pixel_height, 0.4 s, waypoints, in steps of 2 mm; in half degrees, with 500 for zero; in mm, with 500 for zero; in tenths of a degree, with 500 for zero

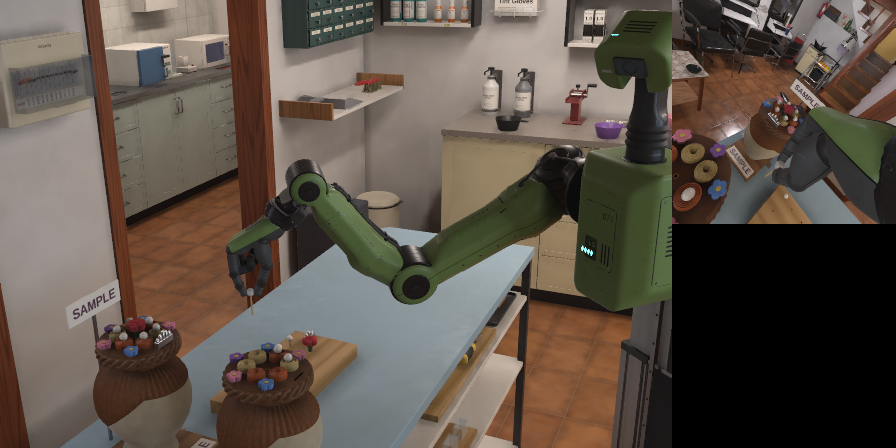R -171 588 1327, -2 100 -4, -100 -2 7, 3, tips 15 33 124, 16 57 126, 7 45 63, -11 43 55. Base. Camera 1734, -1 33 94, 100 3 0

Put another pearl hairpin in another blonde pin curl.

R247313567506466500497t502512497i502488496m500500500r500500500 B500500500
